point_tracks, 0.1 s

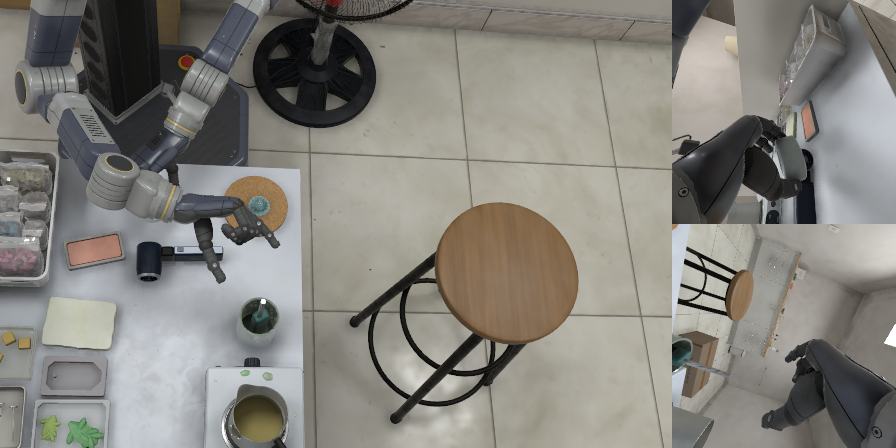R -142 53 1343, 52 85 9, 82 -52 24, 59, tips 15 -4 124, 15 97 125, 6 43 74, -10 40 66, -22 39 60. L -337 -46 1568, -1 87 49, 82 -28 51, 62, tips 15 -10 125, 21 -87 125, 4 -87 125, -12 -81 122, -28 -83 109. Camera 1560, 16 -37 -91
0: (205.4, 191.7, 1.332)
1: (224.4, 269.8, 1.333)
2: (266.6, 243.2, 1.353)
3: (0.015, -0.004, 0.124)
4: (0.015, 0.097, 0.125)
5: (0.006, 0.043, 0.074)
6: (-0.010, 0.040, 0.066)
7: (-0.022, 0.039, 0.060)
10: (146.2, 138.5, 1.510)
11: (173.1, 192.6, 1.589)
12: (132.0, 204.3, 1.547)
13: (0.015, -0.010, 0.125)
14: (0.021, -0.087, 0.125)
15: (0.004, -0.087, 0.125)
16: (-0.012, -0.081, 0.122)
17: (-0.028, -0.083, 0.109)

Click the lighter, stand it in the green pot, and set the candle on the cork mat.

0: (205.4, 191.6, 1.332)
1: (224.5, 269.7, 1.333)
2: (266.6, 243.1, 1.353)
3: (0.016, -0.004, 0.124)
7: (-0.021, 0.039, 0.060)
10: (137.1, 137.7, 1.521)
11: (163.0, 195.8, 1.584)
12: (127.8, 203.4, 1.555)
13: (0.016, -0.033, 0.122)
14: (0.021, -0.073, 0.125)
15: (0.004, -0.077, 0.124)
